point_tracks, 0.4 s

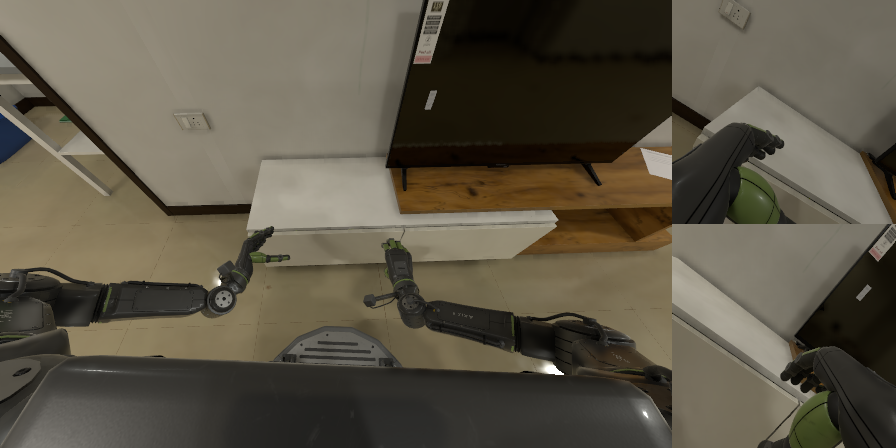R 165 115 752, -2 5 100, -3 -100 5, 72, tips 15 4 124, 21 89 125, 4 94 125, -12 90 121, -28 92 108. L -177 59 688, 79 -22 57, 54 69 -48, 96, tips 15 10 123, 21 -104 125, 4 -105 125, -12 -105 122, -28 -103 103. Base. Camera 1138, 0 -57 -82
0: (395.2, 262.4, 0.632)
1: (385.5, 271.8, 0.750)
2: (384.4, 243.9, 0.754)
3: (0.015, 0.004, 0.124)
4: (0.021, 0.089, 0.125)
5: (0.004, 0.094, 0.125)
6: (-0.012, 0.090, 0.121)
7: (-0.028, 0.092, 0.108)
10: (235.5, 254.2, 0.619)
11: (285.0, 256.9, 0.660)
12: (269.0, 228.9, 0.715)
13: (0.015, 0.010, 0.123)
14: (0.021, -0.104, 0.125)
15: (0.004, -0.105, 0.125)
16: (-0.012, -0.105, 0.122)
17: (-0.028, -0.103, 0.103)
base: (0.000, 0.000, 0.000)

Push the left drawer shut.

0: (398.8, 265.7, 0.599)
1: (388.0, 274.7, 0.717)
2: (386.8, 246.1, 0.721)
5: (0.004, 0.089, 0.125)
6: (-0.012, 0.090, 0.122)
7: (-0.028, 0.091, 0.108)
10: (235.5, 254.2, 0.619)
11: (285.0, 256.8, 0.660)
12: (268.9, 228.9, 0.716)
14: (0.022, -0.105, 0.125)
